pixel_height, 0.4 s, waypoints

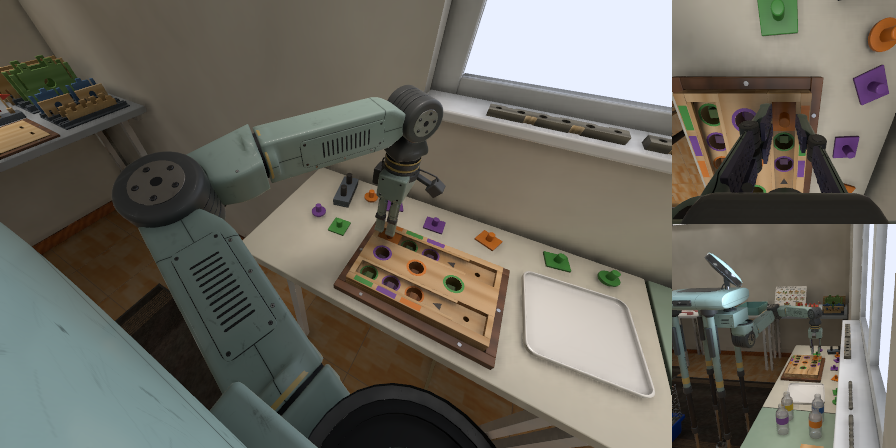R 119 434 416, -1 100 0, 51 0 86, 28. Base. Camera 514, 0 73 68, 100 0 0

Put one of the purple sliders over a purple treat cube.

R349206083500494500500
